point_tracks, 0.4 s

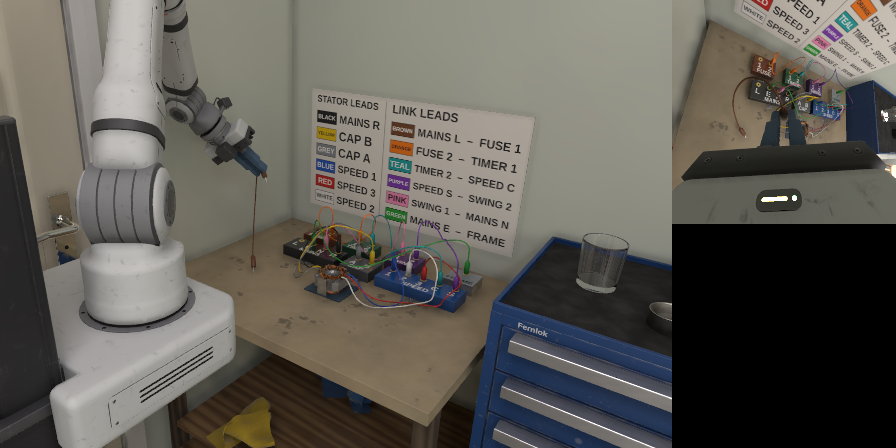R -181 -130 1274, 62 57 54, 78 -37 -50, 11. Base. Camera 602, 3 -93 -36
0: (220.4, 134.0, 1.210)
1: (253.3, 170.4, 1.282)
2: (262.6, 164.8, 1.266)
base: (0.000, 0.000, 0.000)

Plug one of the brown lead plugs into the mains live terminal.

0: (246.4, 161.3, 1.283)
1: (276.3, 190.5, 1.364)
2: (282.0, 189.3, 1.351)
